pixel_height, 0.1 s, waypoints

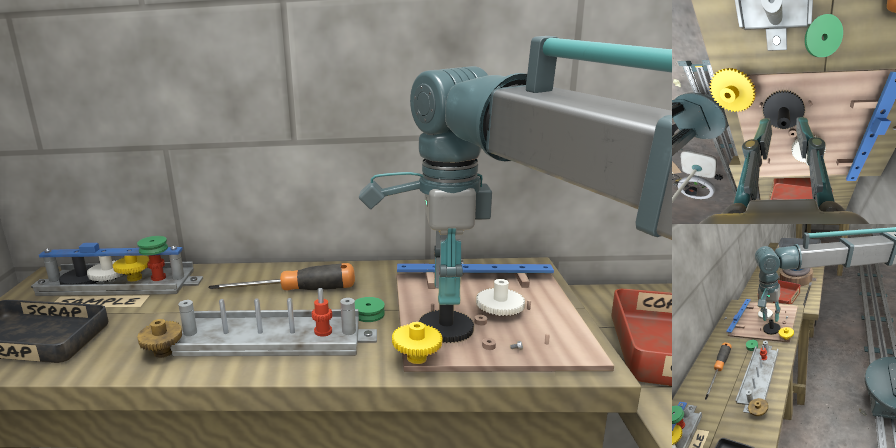R 123 317 618, 0 100 0, 7 0 100, 33. Base. Camera 381, -2 35 94, 100 5 0

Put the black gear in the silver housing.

R446296046500499499500 B500500500
